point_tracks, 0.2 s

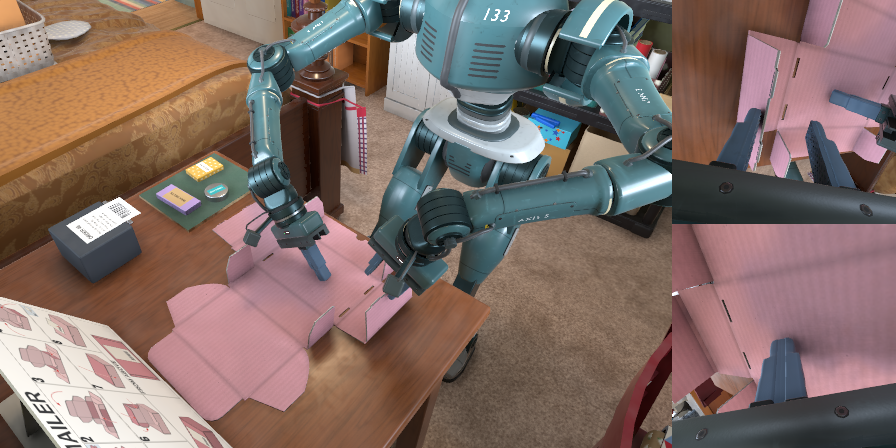R -25 94 938, 46 85 25, -59 8 80, 0. L 79 93 813, -30 49 82, -68 -71 18, 44. Base. Camera 724, 0 -73 -68
0: (291.6, 218.7, 0.908)
1: (325.0, 272.4, 0.929)
2: (319.0, 272.4, 0.946)
10: (413.6, 246.6, 0.715)
11: (369.1, 265.0, 0.819)
12: (396.3, 293.5, 0.807)
base: (0.000, 0.000, 0.000)

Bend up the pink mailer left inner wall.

0: (292.8, 223.2, 0.914)
1: (325.6, 276.5, 0.936)
2: (319.7, 276.3, 0.952)
10: (401.6, 239.8, 0.723)
11: (354.6, 252.2, 0.826)
12: (379.5, 281.7, 0.821)
